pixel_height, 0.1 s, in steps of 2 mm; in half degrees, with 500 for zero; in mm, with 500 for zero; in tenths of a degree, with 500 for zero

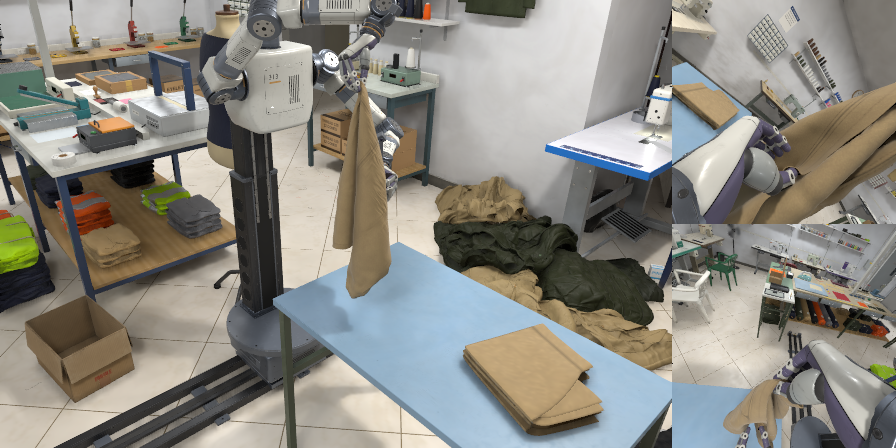R 60 331 1422, 13 94 -32, -92 0 -38, 0, tips 16 40 126, 23 53 126, 4 48 125, -13 47 122, -28 49 110. L 100 620 1438, -64 0 -77, -77 0 64, 25, tips 15 -27 124, 21 -67 126, 4 -67 125, -12 -67 122, -27 -70 109. Base. Camera 1725, 0 46 89, 100 0 0

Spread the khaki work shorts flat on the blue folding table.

R358086697500500500500t504540479i496476489m501491495r500501500 L370185553t500500500i500500500m500500499r500500500l500500500 B500500500
